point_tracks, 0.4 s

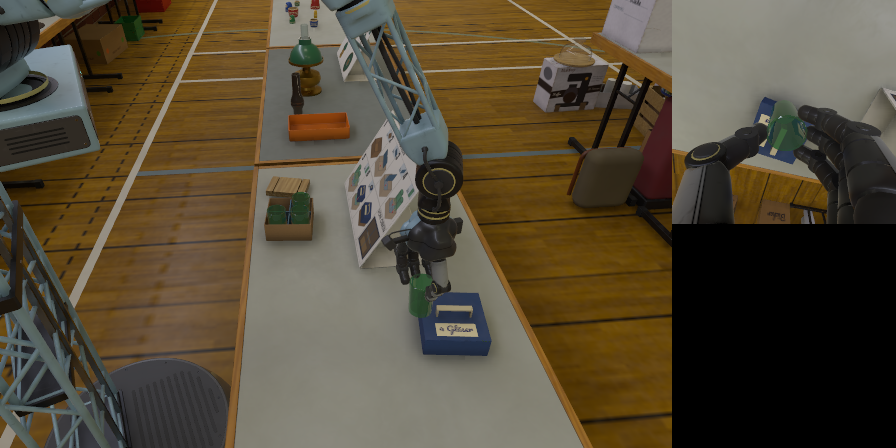R 186 122 997, 2 79 62, -30 -59 75, 48, tips 0 -33 175, 30 26 177, 0 38 179, -30 25 176. Base. Camera 893, -1 -79 -62
0: (429.0, 237.2, 0.923)
1: (430.3, 291.8, 0.972)
2: (416.1, 270.2, 1.022)
3: (0.000, -0.033, 0.175)
4: (0.030, 0.026, 0.177)
5: (0.000, 0.038, 0.179)
6: (-0.030, 0.025, 0.176)
base: (0.000, 0.000, 0.000)

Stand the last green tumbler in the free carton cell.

0: (392.7, 212.2, 0.985)
1: (394.9, 262.2, 1.040)
2: (383.8, 247.6, 1.079)
3: (0.000, -0.025, 0.173)
4: (0.030, 0.027, 0.177)
5: (0.000, 0.024, 0.176)
6: (-0.030, 0.026, 0.177)
